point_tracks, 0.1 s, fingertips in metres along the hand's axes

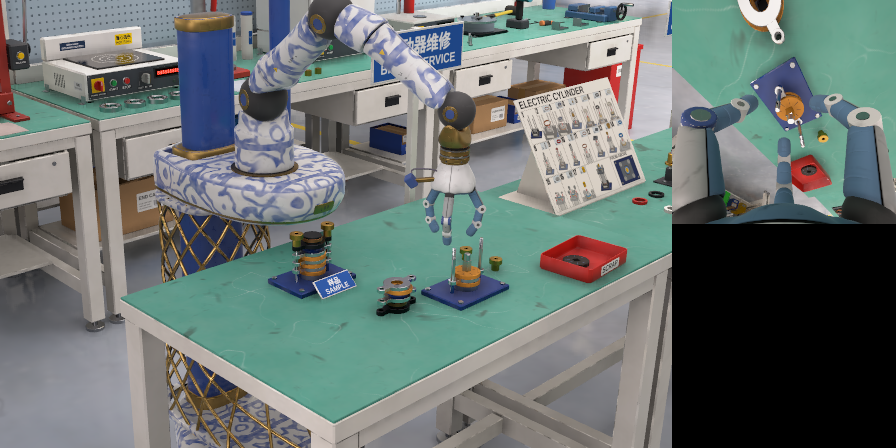R 234 15 1966, 0 94 35, 28 -34 90, 66, tips 0 -41 146, 35 21 146, -36 21 146. Base. Camera 848, 1 -94 -35
0: (452.7, 174.0, 1.924)
1: (446.2, 237.7, 1.927)
2: (453.5, 223.1, 2.005)
3 thumb: (0.000, -0.041, 0.146)
4 index: (0.035, 0.021, 0.146)
5 middle: (-0.036, 0.021, 0.146)
base: (0.000, 0.000, 0.000)

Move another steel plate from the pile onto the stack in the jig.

0: (428.0, 182.1, 1.901)
1: (421.3, 246.7, 1.904)
2: (429.8, 231.3, 1.983)
4 index: (0.036, 0.021, 0.146)
